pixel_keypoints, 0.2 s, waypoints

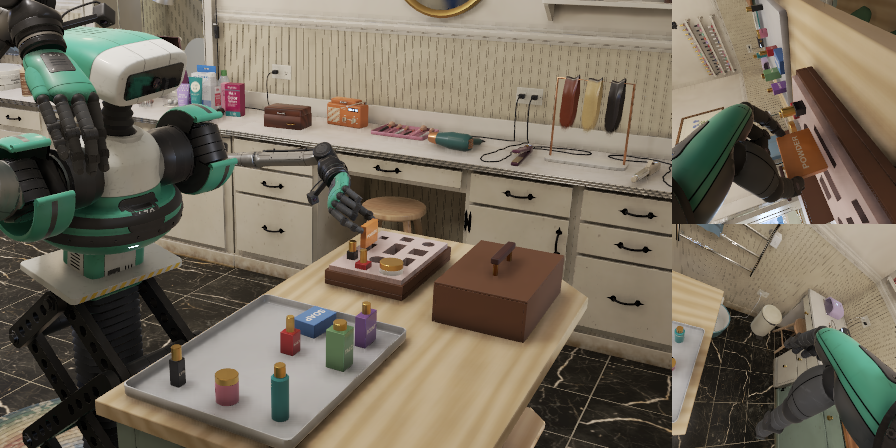R -336 -92 1061, -1 95 32, 63 26 -73, 96, tips 15 -12 123, 21 106 124, 4 106 125, -13 107 122, -28 104 102. L 67 1 1820, 75 62 -23, 48 -27 83, 38, tips 15 -11 124, 15 -82 125, 6 -45 63, -10 -43 56, -22 -42 51. Base. Camera 691, 1 -95 -32

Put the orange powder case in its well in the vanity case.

R237258500 L489451500532496497524504503t501481498i502519498m500500501r500500500l501501501 B500500500
